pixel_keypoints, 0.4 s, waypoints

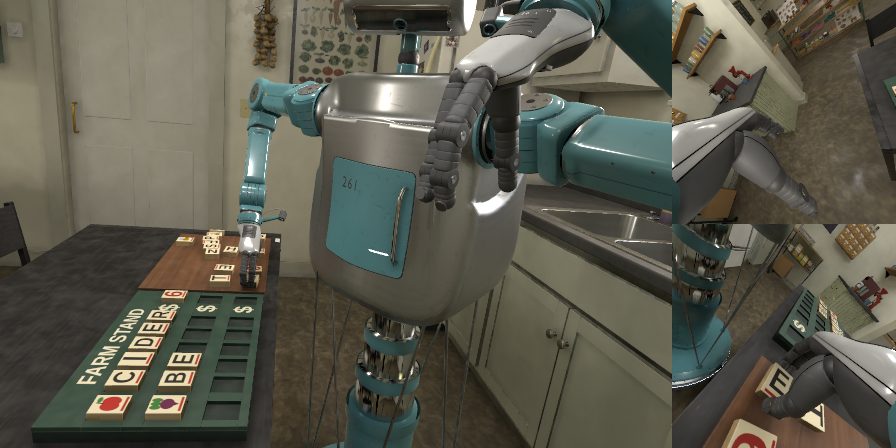R -224 139 1119, -9 96 27, 4 27 -96, 48, tips 15 14 125, 21 77 125, 4 77 126. L 113 -33 348, -9 96 27, 73 -12 68, 96, tips 15 12 123, 21 -106 124, 4 -106 125. Base. Camera 1234, 9 -96 -27

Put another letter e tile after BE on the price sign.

R407498456408561451403573464t501522496i499486498m500492498 L665199500 B500500500
